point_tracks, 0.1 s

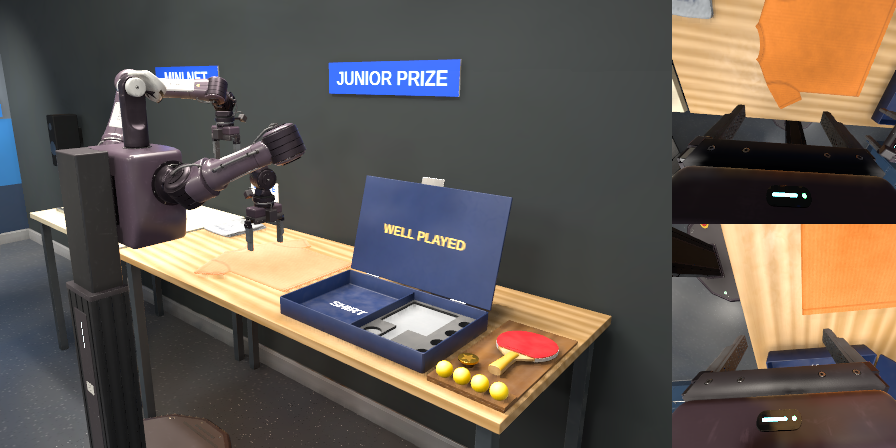R -224 59 1744, 0 96 26, 69 -19 70, 110. L -400 -237 2011, 1 96 26, 73 18 -66, 110. Base. Camera 1500, -1 -96 -27
0: (263.1, 204.9, 1.712)
1: (248.3, 246.1, 1.698)
2: (280.0, 237.2, 1.789)
10: (224.2, 125.3, 1.979)
11: (237.0, 160.1, 1.968)
12: (215.8, 156.6, 2.054)
base: (0.000, 0.000, 0.000)

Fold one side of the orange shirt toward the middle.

0: (262.5, 204.7, 1.710)
1: (247.7, 246.0, 1.696)
2: (279.5, 237.1, 1.787)
10: (223.5, 125.1, 1.977)
11: (236.4, 159.9, 1.966)
12: (215.2, 156.5, 2.052)
base: (0.013, 0.000, -0.001)
